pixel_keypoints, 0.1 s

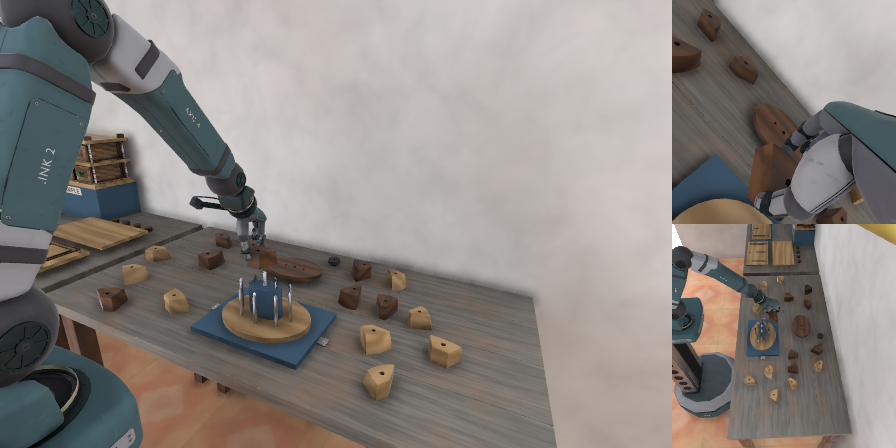R -207 66 875, -2 94 33, 29 -31 91, 30, tips 14 16 124, 16 76 125, 6 45 62. Base. Camera 514, 3 -94 -34

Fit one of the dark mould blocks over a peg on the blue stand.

R427469462425545471433536455t502516498i502483497m500500500 B500500500
